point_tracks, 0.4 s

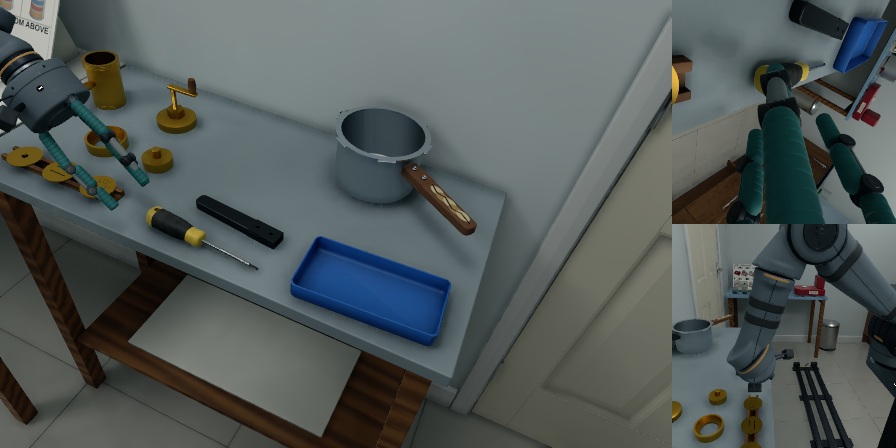R -318 -60 768, 62 75 24, 71 -66 24, 62. Base. Camera 592, 10 -71 -69
0: (71.0, 121.7, 0.739)
1: (107.1, 201.2, 0.759)
2: (150.1, 167.0, 0.778)
base: (0.000, 0.000, 0.000)

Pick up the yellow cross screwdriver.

0: (72.9, 124.0, 0.739)
1: (109.4, 203.4, 0.759)
2: (152.2, 169.0, 0.779)
